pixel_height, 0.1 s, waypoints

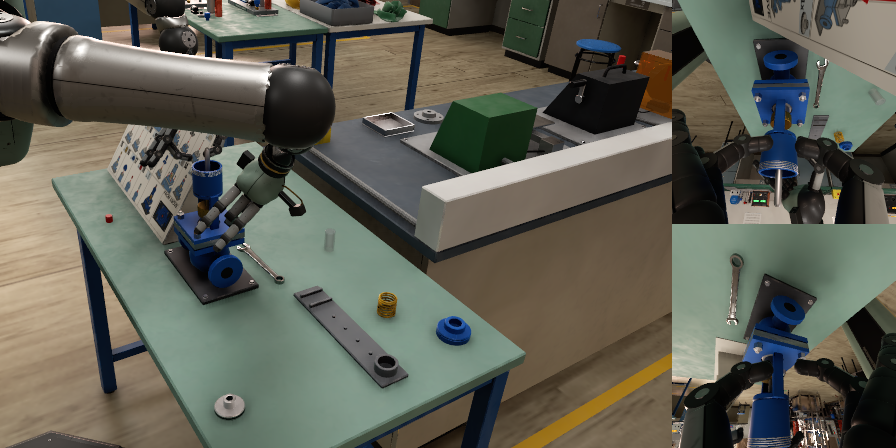R -141 606 1042, -44 87 22, -45 0 -89, 21, tips 0 -20 129, 23 102 129, 0 18 131, -23 102 129. L -241 552 1173, 21 89 -41, 89 0 46, 22, tips 0 21 129, 23 -103 129, 0 -19 130, -23 -97 134. Base. Camera 778, 4 50 86, 100 -7 0

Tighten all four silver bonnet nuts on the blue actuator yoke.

R217224164500541500499t500499500i500500500m500502500r500499501 L215150245503525501501t500500500i500500500m500500500r500498498 B500500500
